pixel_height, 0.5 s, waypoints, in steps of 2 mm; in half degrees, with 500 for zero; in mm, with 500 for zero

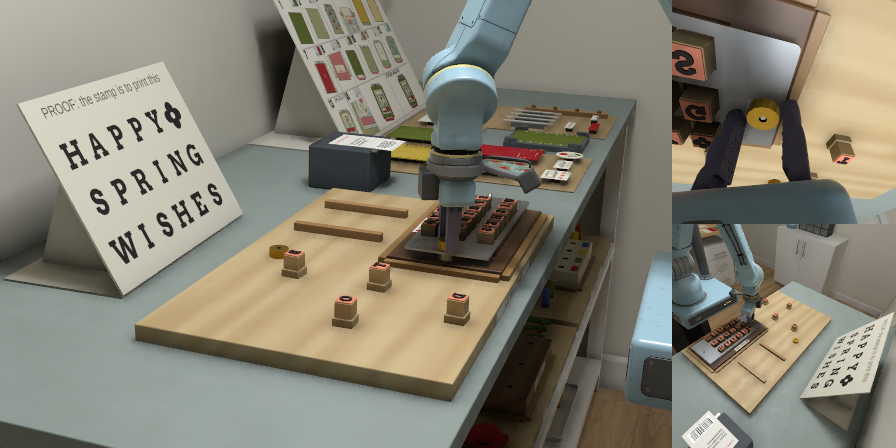R 153 406 1184, 0 100 0, 9 0 -100, 34. Camera 1287, 1 31 95, 100 -2 0

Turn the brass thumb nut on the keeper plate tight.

R461238441499370500500
